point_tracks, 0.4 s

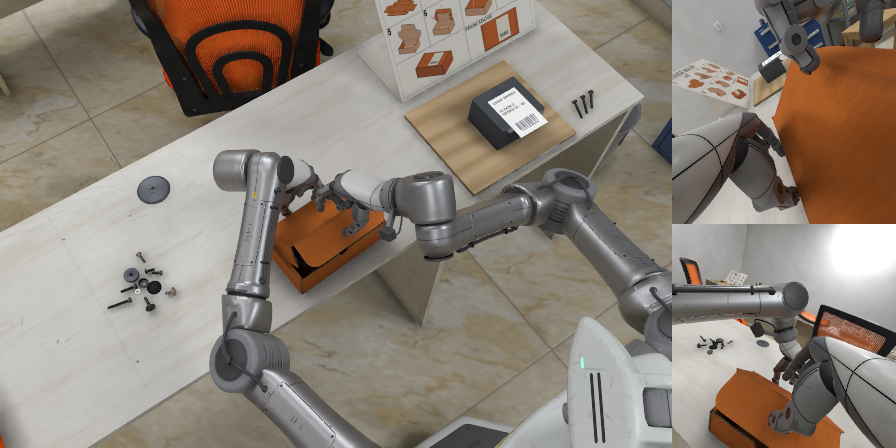R -4 -10 1284, -36 50 79, -70 -70 13, 31, tips 13 18 134, 16 83 135, 7 47 80, -11 43 72. L -72 -41 1435, 4 51 86, -79 54 -29, 31, tips 13 -18 134, 16 -83 135, 7 -47 80, -11 -44 71. Base. Camera 1302, -1 -47 -88
0: (357.4, 182.5, 1.189)
1: (342.3, 227.2, 1.280)
2: (323.3, 208.2, 1.287)
3: (0.013, 0.018, 0.134)
4: (0.016, 0.083, 0.135)
5: (0.007, 0.047, 0.080)
6: (-0.011, 0.043, 0.072)
10: (295.9, 170.9, 1.331)
11: (290.9, 210.1, 1.428)
12: (310.3, 197.2, 1.442)
13: (0.013, -0.018, 0.134)
14: (0.016, -0.083, 0.135)
15: (0.007, -0.047, 0.080)
16: (-0.011, -0.044, 0.071)
base: (0.000, 0.000, 0.000)

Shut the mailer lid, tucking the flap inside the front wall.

0: (365.8, 201.7, 1.221)
1: (340.7, 234.6, 1.318)
2: (323.6, 214.6, 1.314)
10: (296.3, 171.3, 1.331)
11: (291.5, 210.6, 1.427)
12: (310.9, 197.7, 1.442)
